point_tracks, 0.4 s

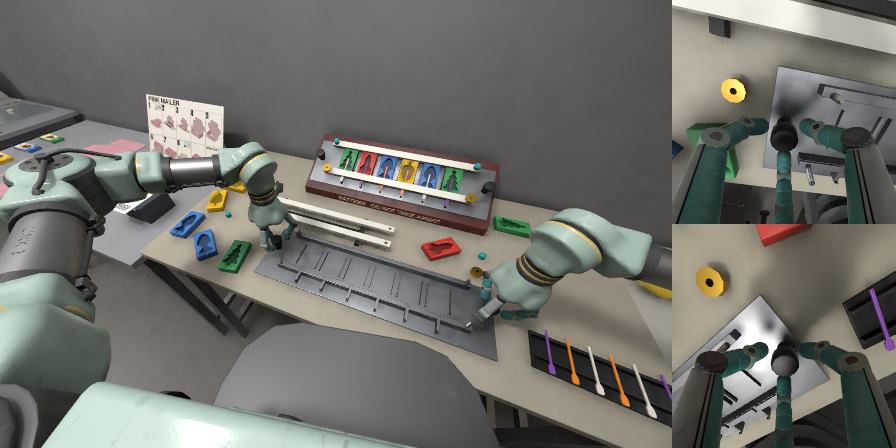R 349 187 502, 0 69 73, 1 73 -69, 41, tips 0 -29 147, 25 15 146, -25 14 147. L -171 42 637, 0 69 73, 94 -24 23, 41, tips 0 29 146, 25 -14 146, -24 -14 146. Base. Camera 541, 0 -68 -73
0: (523.0, 279.4, 0.415)
1: (484.1, 293.5, 0.523)
2: (497.4, 320.3, 0.481)
3: (0.000, -0.029, 0.147)
4: (0.025, 0.015, 0.146)
5: (-0.025, 0.014, 0.147)
10: (265.5, 206.7, 0.550)
11: (285.6, 235.1, 0.644)
12: (264.2, 240.6, 0.630)
13: (0.000, 0.029, 0.146)
14: (0.025, -0.014, 0.146)
15: (-0.024, -0.014, 0.146)
base: (0.000, 0.000, 0.000)

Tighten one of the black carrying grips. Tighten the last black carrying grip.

0: (523.3, 279.6, 0.415)
1: (475.9, 300.9, 0.511)
2: (506.2, 312.0, 0.493)
10: (265.6, 206.8, 0.550)
11: (278.0, 230.0, 0.658)
12: (271.9, 246.4, 0.617)
13: (0.000, 0.028, 0.146)
